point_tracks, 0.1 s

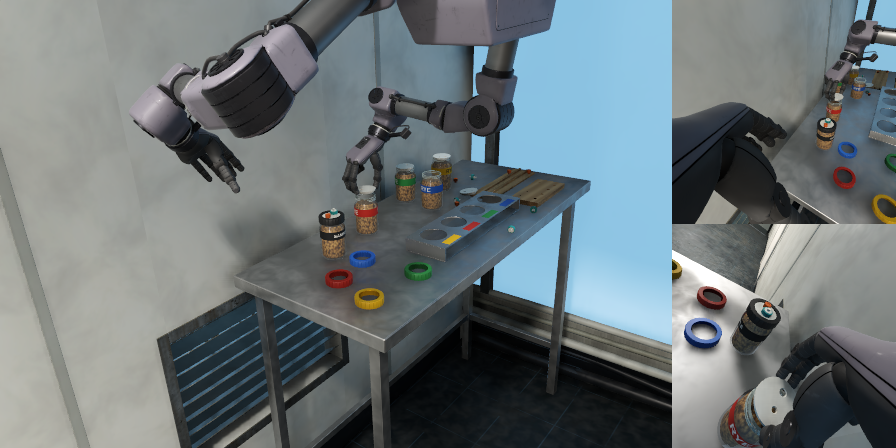R 79 -102 1623, 6 92 38, -88 23 -42, 50, tips 14 11 124, 23 76 125, 5 76 126, -12 43 56, -28 40 51. L -202 -92 1178, 55 74 39, 15 38 -91, 96, tips 15 12 123, 26 -105 124, 5 -106 125, -16 -106 122, -40 -102 103. Base. Camera 687, -7 -92 -39
0: (362.0, 143.6, 1.577)
1: (374.4, 183.5, 1.638)
2: (352.7, 188.6, 1.609)
3: (0.014, 0.011, 0.124)
4: (0.023, 0.076, 0.125)
5: (0.005, 0.076, 0.126)
6: (-0.012, 0.043, 0.056)
7: (-0.028, 0.040, 0.051)
10: (195.4, 128.9, 1.130)
11: (233.8, 186.3, 1.124)
12: (234.3, 168.4, 1.231)
13: (0.015, 0.012, 0.123)
14: (0.026, -0.105, 0.124)
15: (0.005, -0.106, 0.125)
16: (-0.016, -0.106, 0.122)
17: (-0.040, -0.102, 0.103)
base: (0.000, 0.000, 0.000)

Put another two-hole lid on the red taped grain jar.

0: (362.1, 144.4, 1.577)
1: (372.2, 184.6, 1.636)
2: (355.1, 188.7, 1.613)
3: (0.016, 0.031, 0.122)
4: (0.022, 0.067, 0.124)
5: (0.005, 0.066, 0.123)
10: (195.4, 128.8, 1.131)
11: (233.8, 186.2, 1.125)
12: (234.3, 168.3, 1.231)
